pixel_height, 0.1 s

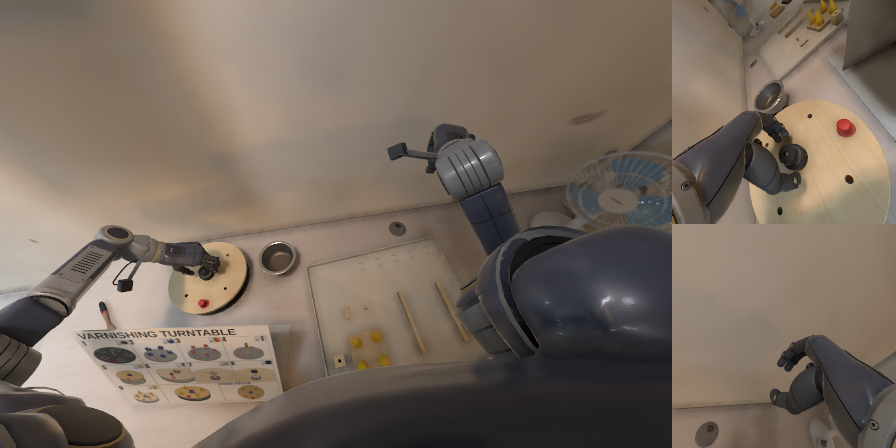R 229 364 421, 13 91 40, 27 -42 87, 36, tips 15 21 124, 23 72 125, 7 72 125, -10 40 66, -22 39 59. L -429 689 266, 0 100 1, -98 0 -21, 58, tips 15 -10 124, 23 -84 125, 6 -83 125, -10 -40 66, -21 -39 60. Base. Head -17 57. Camera 787, 0 84 54, 100 0 0

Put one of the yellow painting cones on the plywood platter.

R431158422500500500500t500499500m501500500r500500499l500500500 L201269102500500500501t500500500i501500499m500500500r500500500l500500499
